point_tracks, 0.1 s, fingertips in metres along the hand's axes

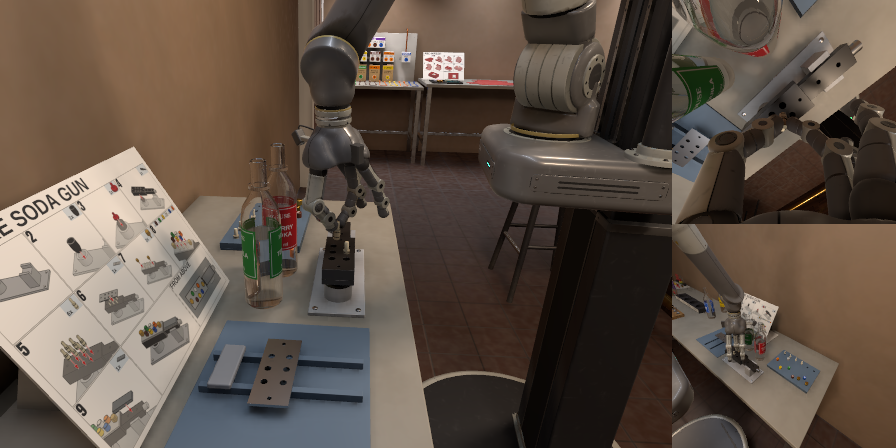R 0 -9 823, 3 89 45, 74 -32 59, 1, tips 0 -12 175, 30 95 176, 0 12 177, -30 94 176. Base. Camera 451, 2 -92 -39
0: (333.4, 154.8, 0.769)
1: (330.8, 219.7, 0.817)
2: (339.5, 216.0, 0.830)
3 thumb: (0.000, -0.012, 0.175)
4 index: (0.030, 0.095, 0.176)
5 middle: (0.000, 0.012, 0.177)
6 ring: (-0.030, 0.094, 0.176)
base: (0.000, 0.000, 0.000)

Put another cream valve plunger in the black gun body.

0: (330.4, 160.5, 0.758)
1: (328.2, 226.0, 0.805)
2: (336.4, 222.5, 0.817)
3 thumb: (0.000, 0.002, 0.168)
5 middle: (0.000, -0.011, 0.165)
base: (0.000, 0.000, 0.001)
